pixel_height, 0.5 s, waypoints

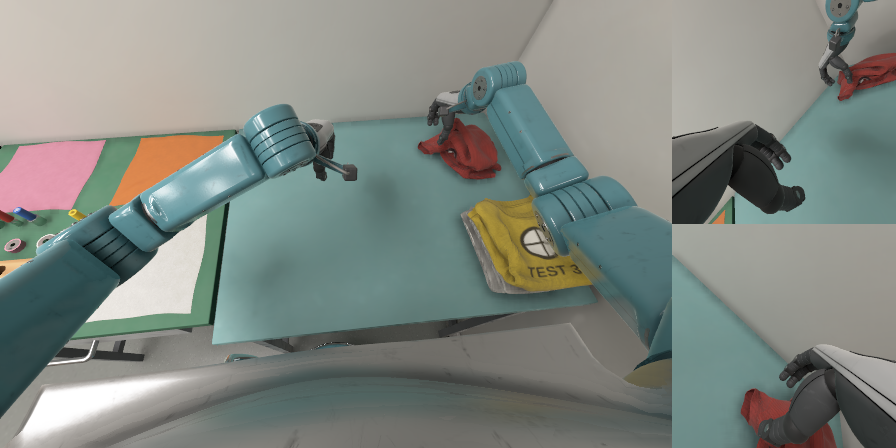R 274 476 567, 0 100 1, -10 -1 100, 59, tips 15 10 124, 21 84 125, 4 84 125. L -22 395 369, 7 99 15, -15 16 -98, 36, tips 15 -21 124, 21 -73 125, 4 -73 125. Base. Head -6 60. Camera 546, 0 87 50, 100 0 0

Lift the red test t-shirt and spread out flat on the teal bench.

R425146013498500500500t500501500i500499500m500499500 L324163152500500500499t500501501i500500500m500500500
